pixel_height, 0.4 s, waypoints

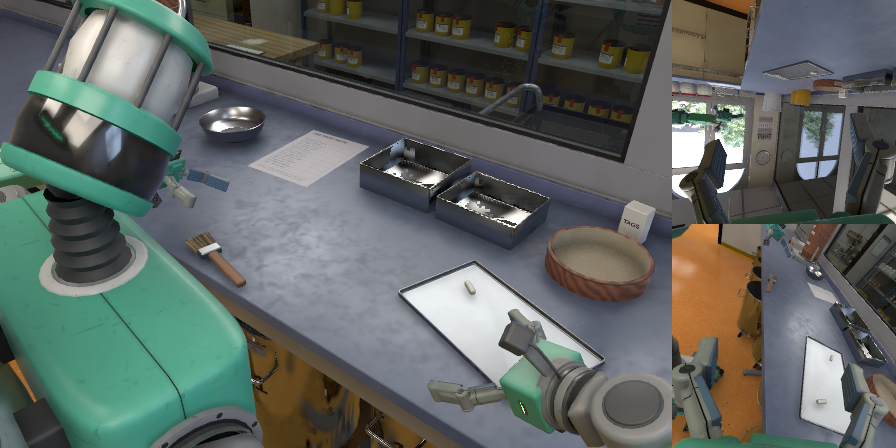R 157 501 490, -48 37 79, 77 -25 58, 116. L -235 533 925, 88 33 -35, 25 29 92, 116. Base. Camera 736, -1 54 84, 100 1 0

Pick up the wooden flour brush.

R473351234 L214205174530518535443 B500500500
